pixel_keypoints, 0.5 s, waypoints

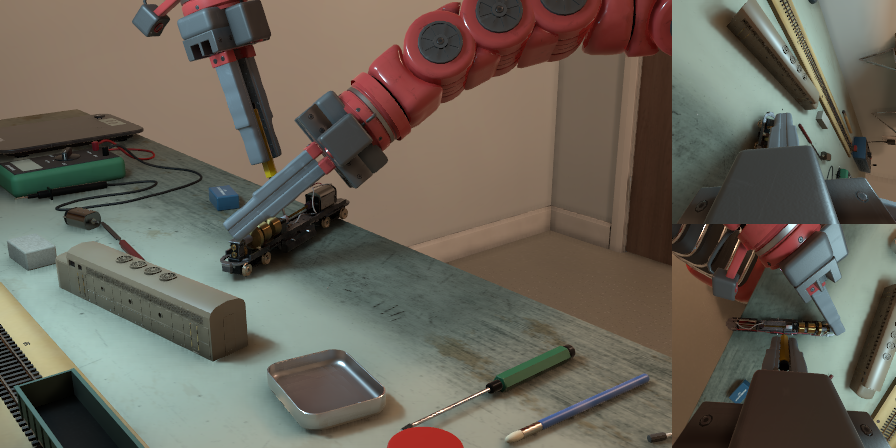R -71 -73 821, 30 94 17, -52 31 -80, 10. L -85 1 751, -76 64 -7, -63 -76 -14, 0. Camera 1140, -3 -95 -32

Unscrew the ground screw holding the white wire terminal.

R386209499431386496421393504 L506375501398492502412517501
